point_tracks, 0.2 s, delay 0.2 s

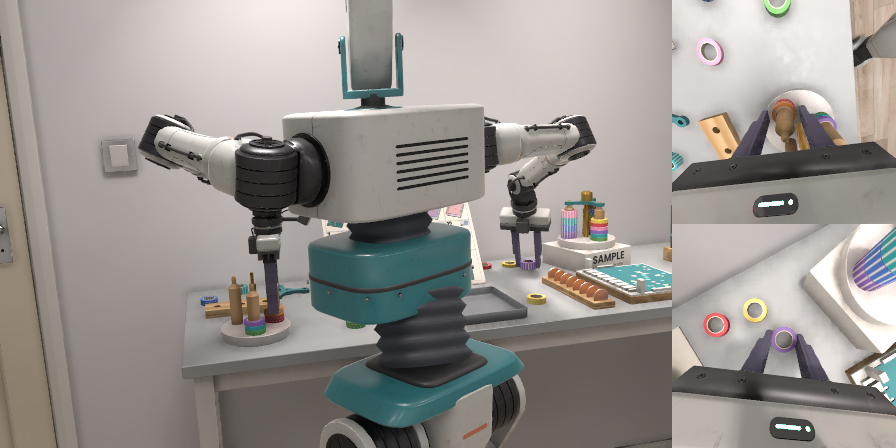R 545 108 1864, 20 86 48, 89 4 -44, 43. L -142 182 1496, 6 98 18, 6 18 -98, 56. Base. Camera 509, -5 -98 -19
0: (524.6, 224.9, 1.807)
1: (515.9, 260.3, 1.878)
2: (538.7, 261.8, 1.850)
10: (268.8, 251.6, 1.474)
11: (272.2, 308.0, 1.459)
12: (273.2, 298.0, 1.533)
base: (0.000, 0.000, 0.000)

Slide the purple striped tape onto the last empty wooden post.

0: (516.1, 197.7, 1.779)
1: (510.0, 234.9, 1.847)
2: (528.2, 235.7, 1.825)
10: (266.2, 218.0, 1.459)
11: (269.1, 274.8, 1.444)
12: (271.1, 266.2, 1.518)
